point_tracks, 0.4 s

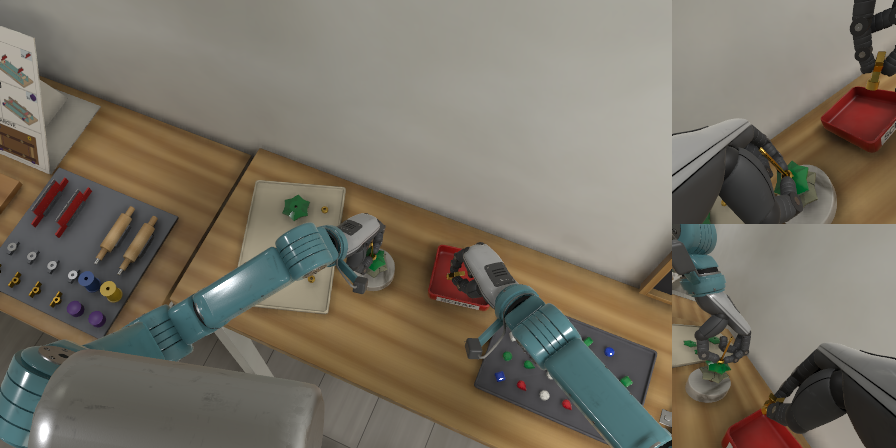R 197 81 1083, -25 16 95, -19 -98 11, 0, tips 16 38 124, 17 55 125, 6 45 63. L 64 58 1175, 26 50 83, -46 81 -35, 2, tips 18 -34 106, 19 -57 108, 6 -43 70. Base. Camera 2038, -7 -44 -89
0: (491.7, 265.9, 0.968)
1: (457.8, 279.2, 1.081)
2: (455.2, 267.1, 1.084)
3: (0.016, 0.038, 0.124)
4: (0.017, 0.055, 0.125)
5: (0.006, 0.045, 0.063)
10: (355.3, 221.6, 1.076)
11: (368.3, 261.0, 1.171)
12: (373.7, 250.9, 1.179)
13: (0.018, -0.034, 0.106)
14: (0.019, -0.057, 0.108)
15: (0.006, -0.043, 0.070)
base: (0.000, 0.000, 0.000)

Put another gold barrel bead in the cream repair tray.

0: (491.7, 265.9, 0.968)
1: (457.8, 279.4, 1.081)
2: (455.2, 266.9, 1.084)
3: (0.017, 0.047, 0.121)
4: (0.018, 0.047, 0.122)
5: (0.006, 0.045, 0.062)
10: (353.8, 206.5, 1.029)
11: (367.9, 248.5, 1.125)
12: (373.1, 238.7, 1.132)
13: (0.018, -0.038, 0.104)
14: (0.019, -0.052, 0.105)
15: (0.006, -0.043, 0.066)
